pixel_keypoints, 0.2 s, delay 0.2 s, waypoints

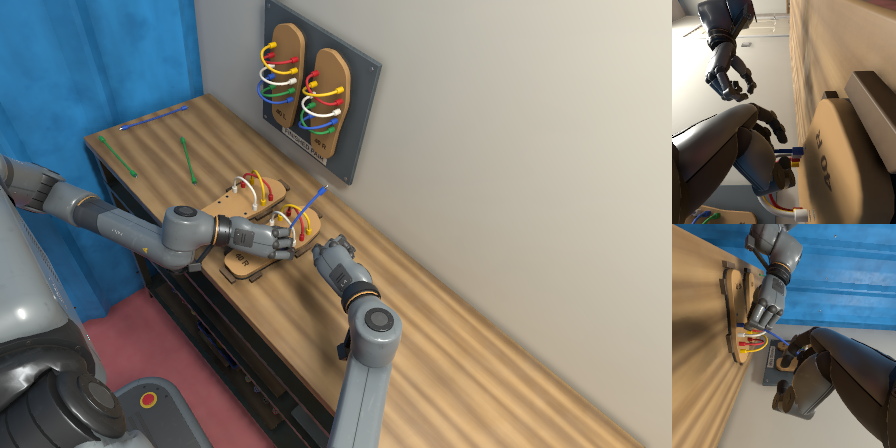R 15 61 805, 23 -26 94, -76 -65 0, 8, tips 17 29 108, 25 64 109, 6 44 75, -13 40 67. L -118 39 914, 49 -6 87, -84 -28 46, 9, tips 17 -28 108, 26 -64 109, 6 -44 75, -13 -41 67. Base. Camera 779, 15 -64 -75

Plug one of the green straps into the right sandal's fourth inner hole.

R491579501512553501499536501t500499500i500501500m500501500r500500499 L400506472426498481435500488t501500500i500500500m500500500r500500500 B500500500
